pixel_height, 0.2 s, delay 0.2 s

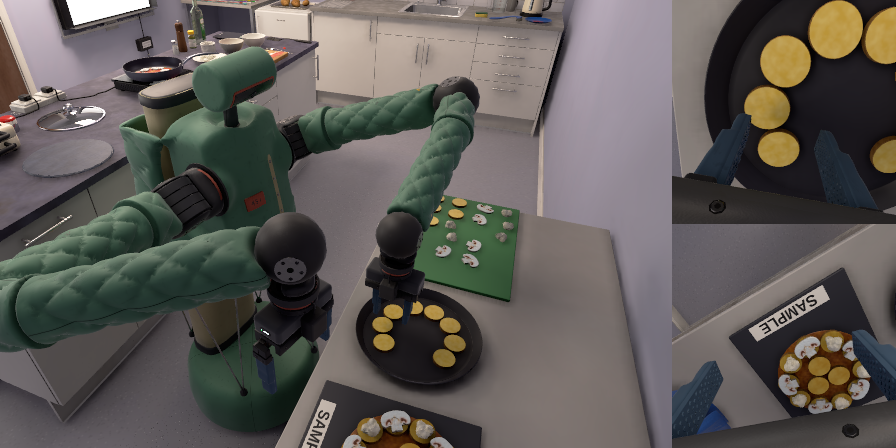R -54 552 430, 0 100 0, 61 0 79, 110. L 124 714 674, 1 100 0, 89 0 -46, 55. Camera 775, 0 58 81, 100 -1 0

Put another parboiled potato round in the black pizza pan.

R297355224 L403279068500485501500
